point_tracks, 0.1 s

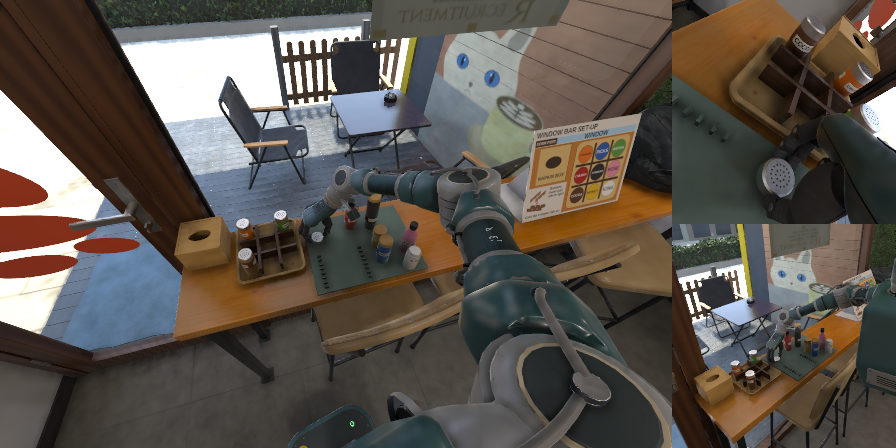R -59 38 809, 0 64 77, -97 20 -16, 31, tips 15 25 124, 24 73 125, 6 70 124, -10 41 63, -21 39 57. Base. Head -25 50. Camera 1608, 0 -64 -77
0: (314.2, 209.5, 0.717)
1: (324.4, 233.3, 0.813)
2: (308.9, 236.5, 0.805)
3: (0.015, 0.025, 0.124)
4: (0.024, 0.073, 0.125)
5: (0.006, 0.070, 0.124)
6: (-0.010, 0.041, 0.063)
7: (-0.021, 0.039, 0.057)
base: (0.000, 0.000, 0.000)
head: (-0.433, 0.871)

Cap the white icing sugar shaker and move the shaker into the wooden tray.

0: (313.9, 204.6, 0.701)
1: (321.9, 229.9, 0.796)
2: (311.0, 232.3, 0.790)
3: (0.019, 0.060, 0.109)
4: (0.021, 0.050, 0.118)
5: (0.005, 0.052, 0.117)
6: (-0.010, 0.041, 0.060)
7: (-0.020, 0.040, 0.054)
